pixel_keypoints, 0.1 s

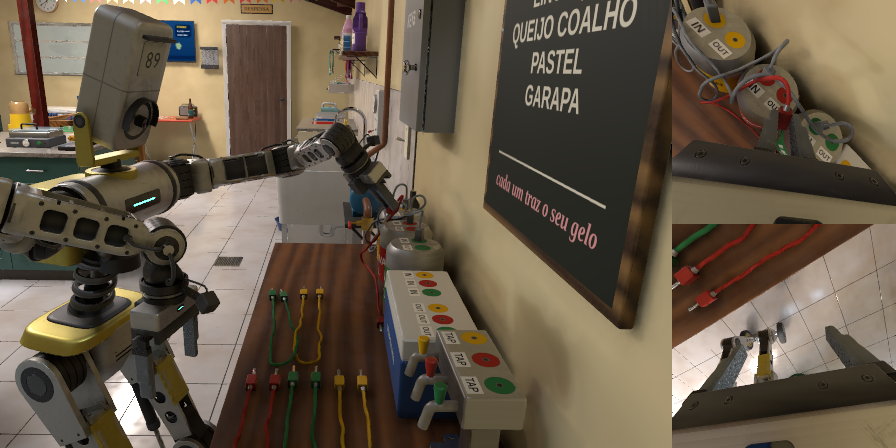R -258 225 808, -2 96 28, -26 27 -93, 110. L 129 -48 1243, 61 67 43, 51 8 -85, 17. Base. Camera 553, 2 -96 -28

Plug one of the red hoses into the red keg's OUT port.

R330608500 L528418507563465512559464501
